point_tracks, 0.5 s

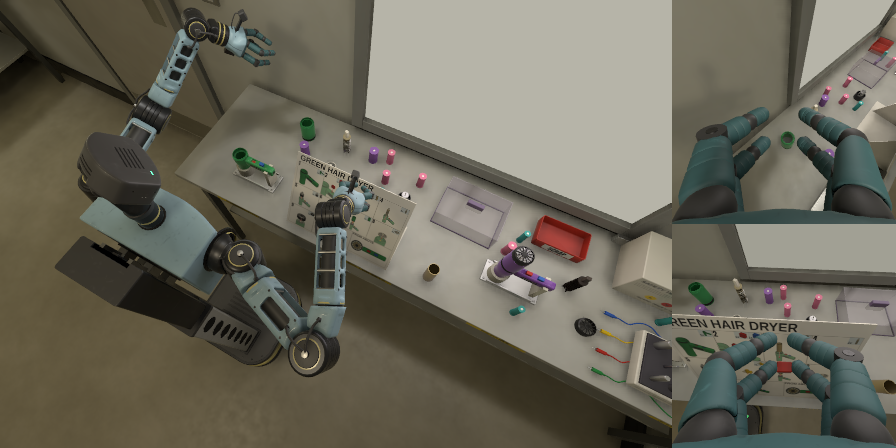R 64 -91 998, 33 -32 89, 91 37 -20, 9, tips 19 -14 129, 19 11 127, -19 15 131, -19 -15 130. L -220 -547 1092, 78 3 63, 29 87 -40, 30, tips 19 23 131, 19 -23 131, -19 -23 131, -19 23 131. Base. Camera 1997, -2 -41 -91
0: (344.6, 202.7, 0.891)
1: (352.4, 190.0, 1.001)
2: (361.6, 193.6, 0.995)
3: (0.019, -0.014, 0.129)
4: (0.019, 0.011, 0.127)
5: (-0.019, 0.015, 0.131)
6: (-0.019, -0.015, 0.130)
10: (229.3, 37.2, 1.016)
11: (267.6, 56.5, 1.082)
12: (264.3, 46.0, 1.101)
13: (0.019, 0.023, 0.131)
14: (0.019, -0.023, 0.131)
15: (-0.019, -0.023, 0.131)
16: (-0.019, 0.023, 0.131)
base: (0.000, 0.000, 0.000)

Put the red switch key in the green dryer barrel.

0: (306.9, 168.8, 0.917)
1: (320.0, 160.2, 1.025)
2: (326.0, 162.5, 1.021)
3: (0.019, 0.011, 0.114)
4: (0.019, -0.022, 0.104)
5: (-0.019, -0.028, 0.098)
6: (-0.019, 0.028, 0.098)
10: (229.4, 37.2, 1.016)
11: (267.6, 56.4, 1.082)
12: (264.4, 46.0, 1.102)
14: (0.019, -0.024, 0.131)
15: (-0.019, -0.024, 0.131)
16: (-0.019, 0.024, 0.131)
